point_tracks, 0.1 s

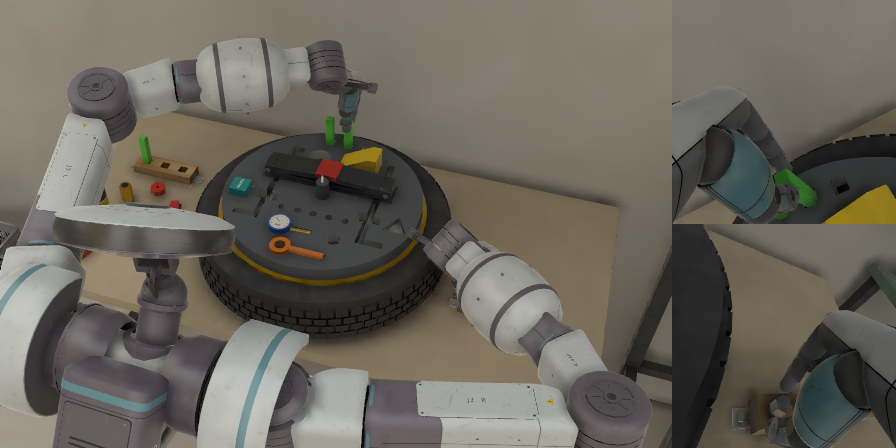R 289 140 1721, 0 72 70, 75 -46 48, 18, tips 21 31 153, 23 85 155, 8 54 93. L 29 -239 1856, 0 70 71, -25 69 -68, 4, tips 21 -40 153, 24 -73 155, 9 -56 79. Base. Camera 1359, 0 -72 -70
0: (477.7, 249.6, 1.638)
1: (464.5, 293.2, 1.712)
2: (476.4, 284.3, 1.731)
3: (0.021, 0.031, 0.153)
4: (0.023, 0.085, 0.155)
5: (0.008, 0.054, 0.093)
10: (348.2, 75.7, 1.770)
11: (346.5, 122.2, 1.848)
12: (349.0, 116.0, 1.864)
13: (0.021, -0.040, 0.153)
14: (0.024, -0.073, 0.155)
15: (0.009, -0.056, 0.079)
base: (0.000, 0.000, 0.000)

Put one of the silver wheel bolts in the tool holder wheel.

0: (477.6, 249.7, 1.638)
1: (464.4, 293.3, 1.712)
2: (476.4, 284.4, 1.731)
10: (348.4, 77.6, 1.774)
11: (346.9, 123.4, 1.853)
12: (349.0, 118.2, 1.866)
13: (0.025, -0.056, 0.149)
14: (0.027, -0.056, 0.149)
